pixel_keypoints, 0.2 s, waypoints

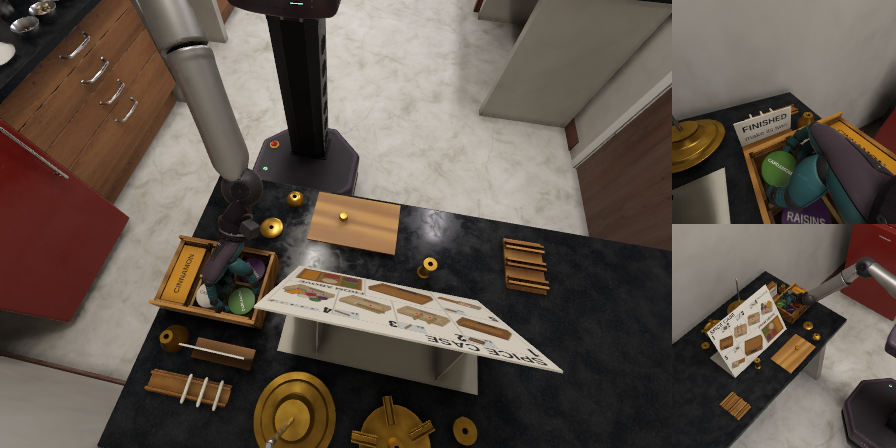R -202 158 633, 31 81 50, -83 49 -27, 36, tips 15 12 125, 15 81 126, 6 46 62, -10 43 56, -22 41 51. Base. Camera 699, 0 -45 -90

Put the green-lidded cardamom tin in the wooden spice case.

R375546499417598501390622498t500499500i500501500m500500500r500499500l500500500 B500500500
